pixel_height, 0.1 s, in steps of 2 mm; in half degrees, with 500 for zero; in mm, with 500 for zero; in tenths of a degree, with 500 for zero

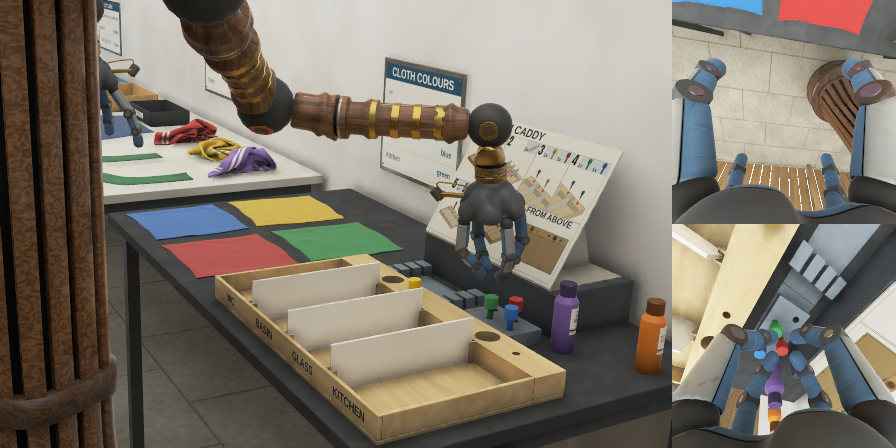R 323 572 1647, 12 99 6, 94 -13 31, 30, tips 0 -25 179, 25 0 179, 0 25 178, -25 0 179. L -531 412 1982, 0 100 0, 99 0 -14, 195, tips 0 110 179, 110 0 179, 0 -110 179, -110 0 179. Base. Camera 1521, 1 29 96, 100 -3 0

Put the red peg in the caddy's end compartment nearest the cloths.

R509270474501496498499t500500500i500500500m500500500r501500500 L089136555 B500500500
